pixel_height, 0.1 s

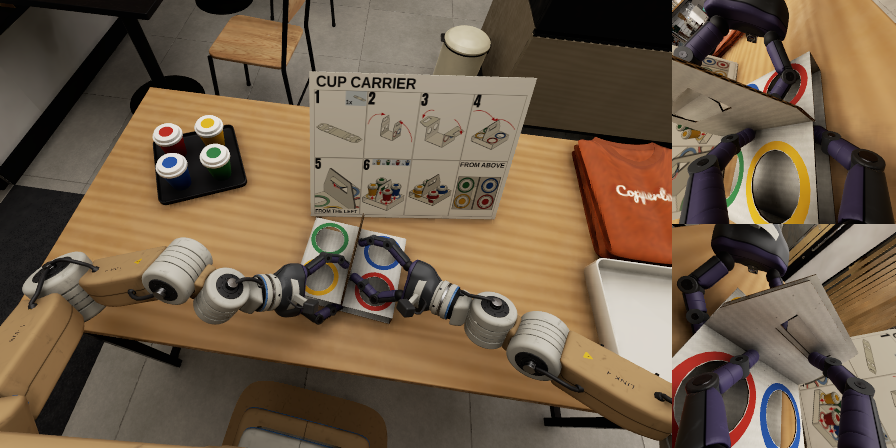R 67 599 259, -81 26 53, 16 -76 63, 57, tips 0 -37 146, 0 36 147. L 28 641 225, 78 57 28, -12 56 -82, 64, tips 0 39 145, 0 -42 146. Base. Camera 678, 3 87 49, 100 -3 0

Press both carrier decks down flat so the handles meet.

R357259078497491498505t500496501i500501500 L340288031500503503521t500521499i500500501 B500500500
